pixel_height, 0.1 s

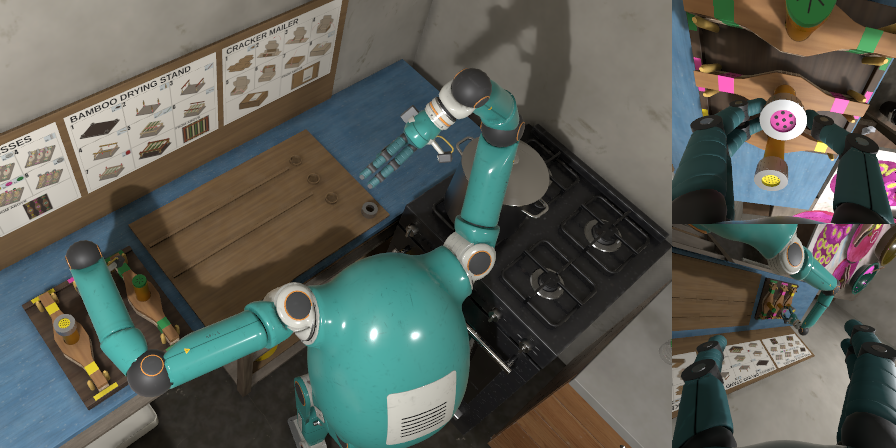R 211 963 776, -62 75 -25, -29 -51 -81, 126, tips 0 -75 146, 12 74 147, -12 74 147. L -379 1463 681, -1 100 3, 74 2 -67, 38, tips 0 29 145, 12 -27 146, -12 -27 146. Base. Camera 1600, 11 83 54, 99 -13 0

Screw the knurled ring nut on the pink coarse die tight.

R375165636500500500500i500500500m500500500 L103303128499502499485t500475491i500519495m500519495 B500500500
